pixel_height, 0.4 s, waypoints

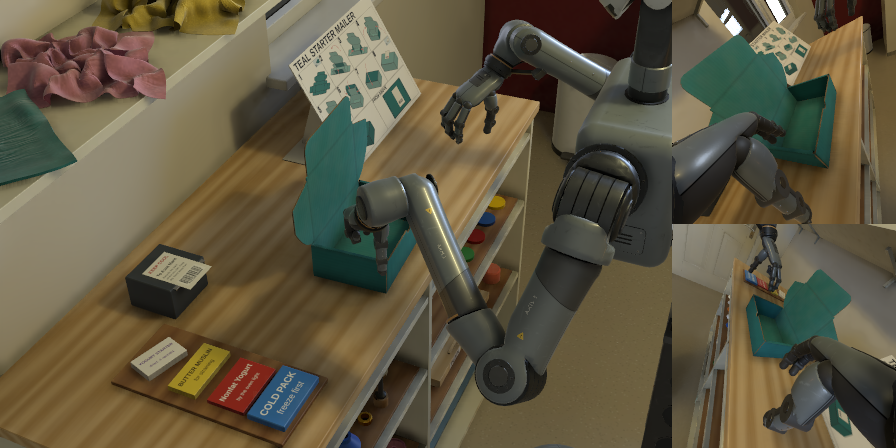R 243 1089 1775, -8 100 -3, -89 -8 -46, 63, tips 17 7 124, 27 86 125, 6 87 124, -16 87 121. L 11 1110 1402, 0 100 5, 31 4 -95, 96, tips 17 11 122, 29 -105 124, 6 -106 125, -13 -40 67. Base. Camera 1248, -3 60 80, 100 5 0

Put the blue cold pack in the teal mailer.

R471130160500500500501t500500500i500500500m500500500r500500500 L342285127499469499490t500493501i500508501m500508500r500500501 B500500500
